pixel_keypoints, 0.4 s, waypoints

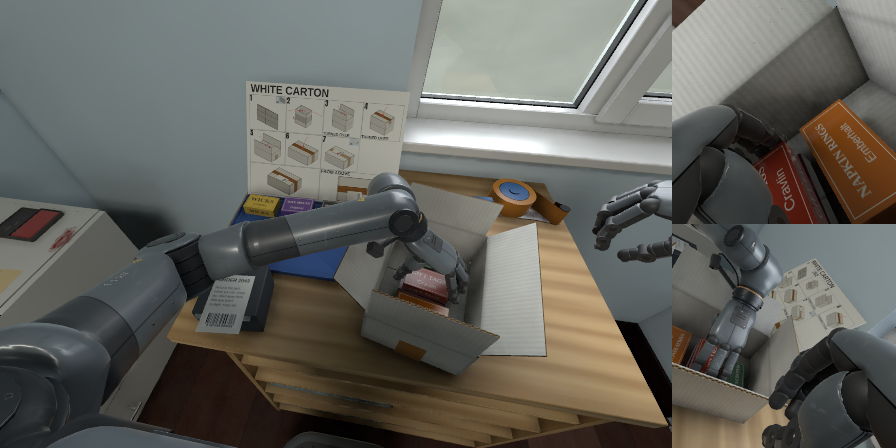R 400 31 399, -13 56 82, -73 -61 31, 14, tips 17 32 123, 25 61 125, 6 62 124, -14 62 121. L 188 125 583, 3 69 72, -92 -26 29, 96, tips 17 13 122, 29 -106 124, 6 -106 125, -18 -106 121. Base. Camera 560, 0 -67 -74

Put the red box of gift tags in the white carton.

R873448501t499499501i500500500m500500501r500500500 L606525474t500500500i500499500m500500500r500499500
